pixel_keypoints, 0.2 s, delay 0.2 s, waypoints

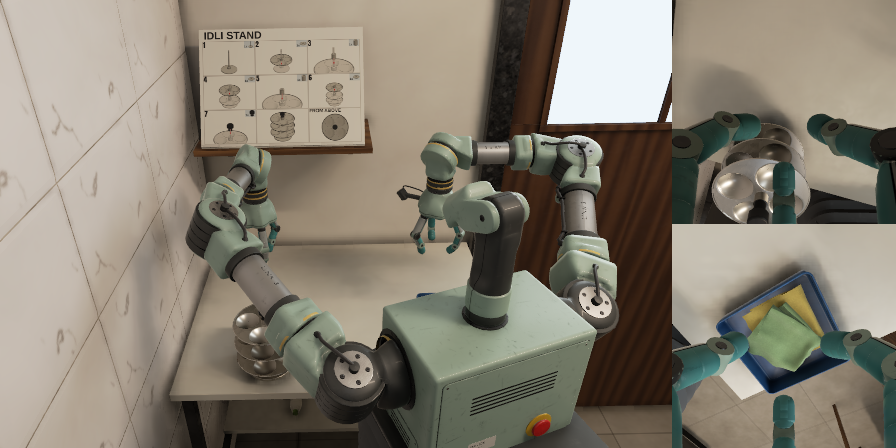R 240 48 1315, 2 86 51, 86 -27 43, 60, tips 0 -38 146, 33 19 146, -33 19 147. L -186 70 1339, 1 86 51, 63 -40 67, 40, tips 0 28 146, 24 -14 147, -24 -14 146. Base. Camera 959, -2 -86 -51

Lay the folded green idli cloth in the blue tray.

R599460499584531501607518498t500500500i500500500m500501500 L420477500434532502414549498t500500501i500500500m500500501 B500500500
